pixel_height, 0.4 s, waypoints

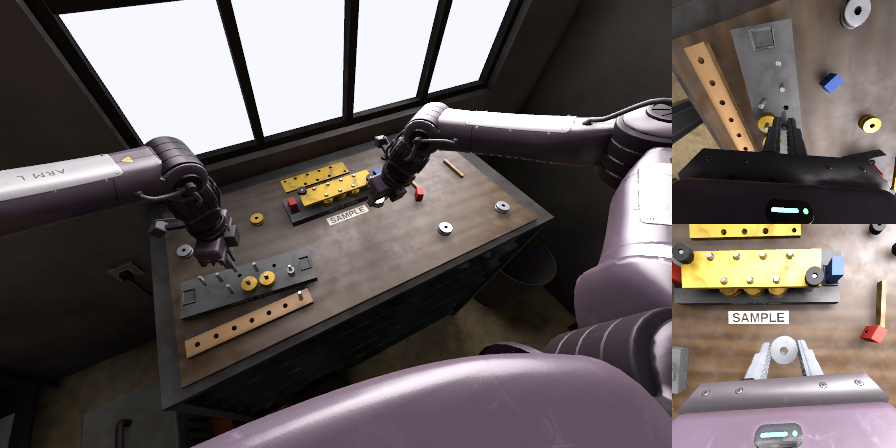R 116 548 514, -17 94 29, 86 0 50, 38. L -247 548 317, 0 100 -1, -9 1 100, 8. Base. Camera 660, 0 79 61, 100 0 0

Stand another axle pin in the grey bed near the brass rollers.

R373199113500501501463 L231263093501493500492 B500500500
